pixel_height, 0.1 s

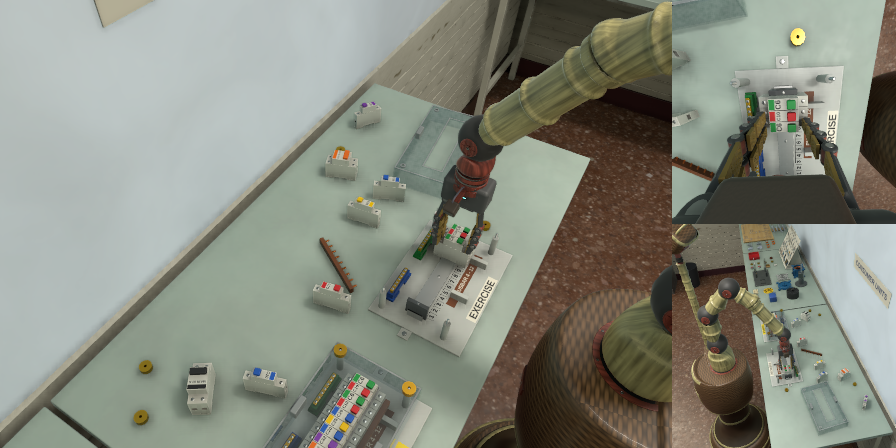R 259 896 769, -1 100 1, 85 1 -53, 58. Base. Camera 975, 0 74 67, 100 0 0

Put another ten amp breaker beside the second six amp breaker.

R454237083 B500500500
